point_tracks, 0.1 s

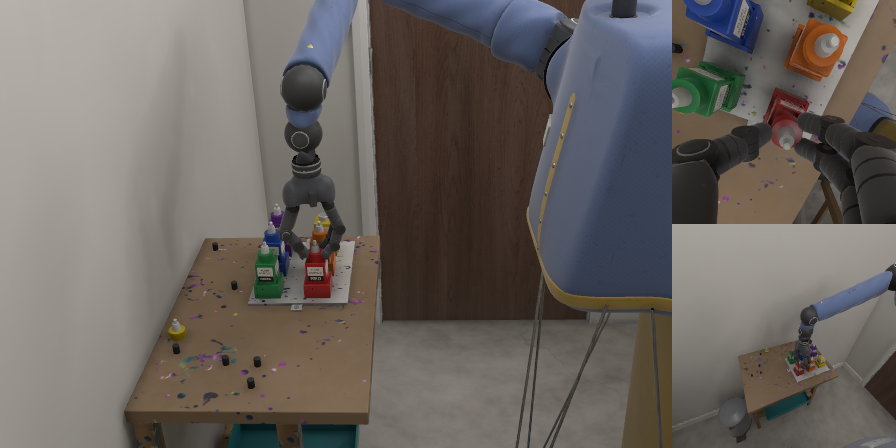R -48 52 1699, 7 89 46, 97 -16 17, 24, tips 0 -24 176, 15 23 177, -15 22 178. Base. Camera 946, -6 -89 -46
0: (308.3, 197.1, 1.644)
1: (303.1, 249.0, 1.695)
2: (322.8, 245.6, 1.703)
3: (0.000, -0.024, 0.176)
4: (0.015, 0.023, 0.177)
5: (-0.015, 0.022, 0.178)
base: (0.000, 0.000, 0.000)

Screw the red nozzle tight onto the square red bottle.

0: (309.3, 198.6, 1.647)
1: (306.8, 248.2, 1.705)
2: (319.9, 249.0, 1.699)
3: (0.000, -0.008, 0.170)
4: (0.015, 0.012, 0.174)
5: (-0.015, 0.010, 0.173)
